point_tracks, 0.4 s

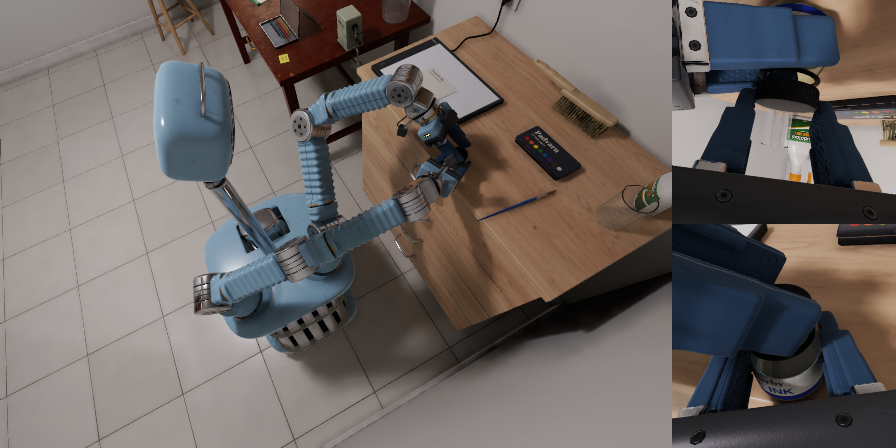R 325 -170 841, 67 -54 51, 73 59 -34, 50. L 319 -187 799, 72 59 37, 48 -81 34, 42. Camera 745, -8 -42 -90
0: (432.6, 181.0, 0.779)
1: (444.1, 153.6, 0.853)
2: (466.5, 167.0, 0.829)
10: (430.7, 116.8, 0.755)
11: (463.4, 141.3, 0.809)
12: (454.9, 159.0, 0.788)

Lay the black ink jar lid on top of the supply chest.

0: (432.4, 181.0, 0.780)
1: (445.4, 154.6, 0.852)
2: (464.6, 166.1, 0.832)
10: (428.5, 122.8, 0.746)
11: (460.5, 141.7, 0.809)
12: (458.2, 157.9, 0.788)
